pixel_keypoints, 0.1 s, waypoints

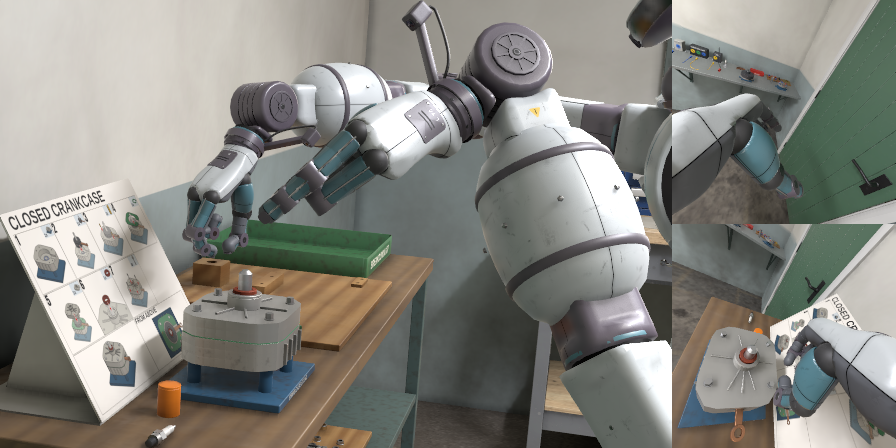R -180 47 1624, -7 98 16, -59 9 -80, 9, tips 24 37 133, 26 80 135, 9 54 93. L -44 -27 1009, -82 52 23, 14 -20 97, 68, tips 21 2 153, 21 -118 155, 9 -54 93. Base. Camera 1380, 7 -98 -17

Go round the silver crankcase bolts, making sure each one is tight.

R385433502388548503374552501t500500500i500500500m499500500 L558352499461444497445467501t500499500i500501501m500500500 B500500500
